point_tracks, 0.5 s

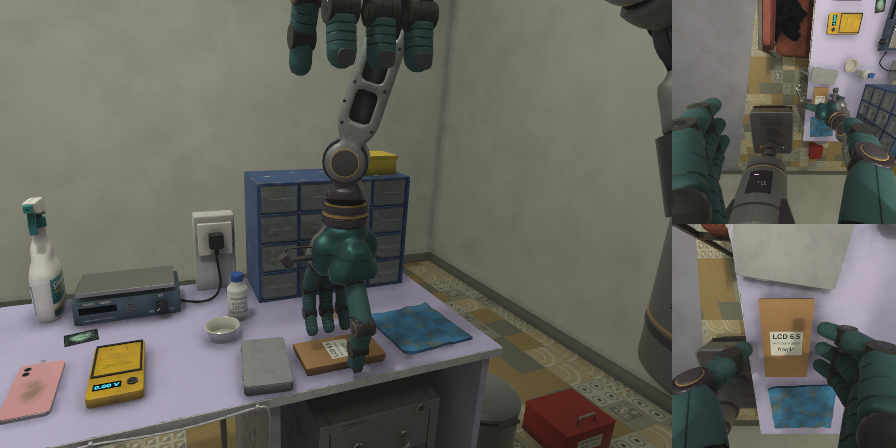R 10 221 877, -2 96 28, -37 -27 89, 110, tips 0 -71 232, 37 67 234, 0 68 234, -37 68 234. L -3 -191 488, -3 96 28, -37 -27 89, 202, tips 0 120 232, 37 -117 234, 0 -117 234, -37 -117 234. Camera 1257, 3 -96 -29
0: (342.1, 279.5, 0.843)
1: (353.7, 354.0, 0.819)
2: (328.5, 320.6, 0.935)
3: (0.000, -0.071, 0.232)
4: (0.037, 0.067, 0.234)
5: (0.000, 0.068, 0.234)
6: (-0.037, 0.068, 0.234)
10: (334.8, -79.5, 0.454)
11: (301.3, 53.7, 0.586)
12: (377.8, 38.2, 0.389)
13: (0.000, 0.120, 0.232)
14: (0.037, -0.117, 0.234)
15: (0.000, -0.117, 0.234)
16: (-0.037, -0.117, 0.234)

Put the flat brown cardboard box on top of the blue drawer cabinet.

0: (339.2, 283.6, 0.851)
1: (350.5, 356.8, 0.828)
2: (326.7, 325.0, 0.940)
3: (0.000, -0.067, 0.232)
4: (0.037, 0.065, 0.234)
5: (0.000, 0.066, 0.234)
6: (-0.037, 0.066, 0.234)
10: (334.8, -79.3, 0.454)
11: (301.2, 53.7, 0.586)
12: (377.5, 38.5, 0.389)
